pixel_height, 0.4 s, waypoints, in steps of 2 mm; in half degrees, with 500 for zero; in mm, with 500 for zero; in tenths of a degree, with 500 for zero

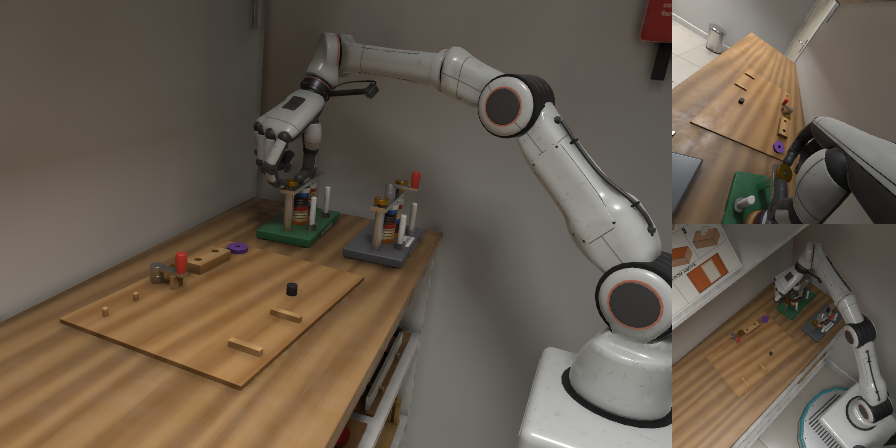R -67 300 1126, -1 100 3, -62 2 -78, 13, tips 25 42 155, 25 90 157, 9 62 106, -14 57 94, -30 55 85. Base. Camera 1276, 3 31 95, 100 -9 0

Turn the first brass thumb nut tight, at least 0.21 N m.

R288187487499502498487t500504497i501495498m500500494r500500496l500501496 B500500500
